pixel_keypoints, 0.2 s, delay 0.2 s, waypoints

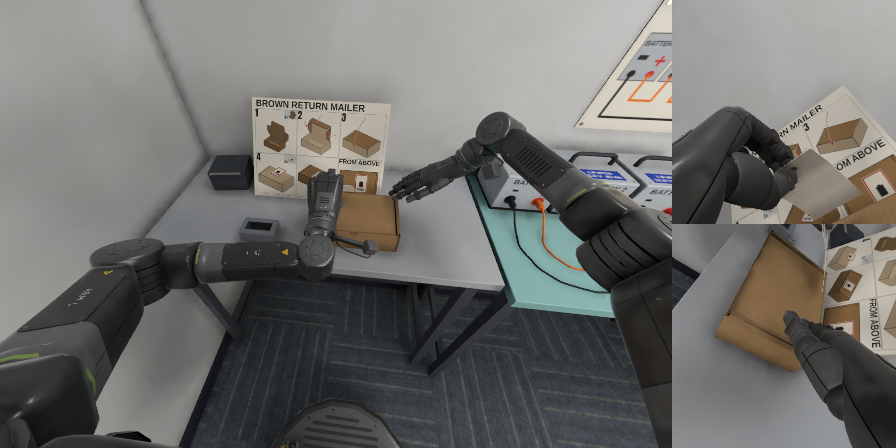R 251 -51 672, 10 70 71, -95 -13 27, 28, tips 55 104 74, 27 141 100, 4 153 102, -18 145 98, -40 124 84. L 2 -95 625, 10 -32 94, -5 95 32, 0, tips 15 -42 123, 21 -53 125, 5 -53 125, -12 -48 121, -28 -50 109. Base. Camera 562, 0 -68 -73

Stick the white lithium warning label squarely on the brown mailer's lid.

R601413501601471503585469500t501500501i500502497m500500500r500500500l500501499 L529470509528458507529446507t501493498i499506498m500504498r499499501l500499500 B500500500
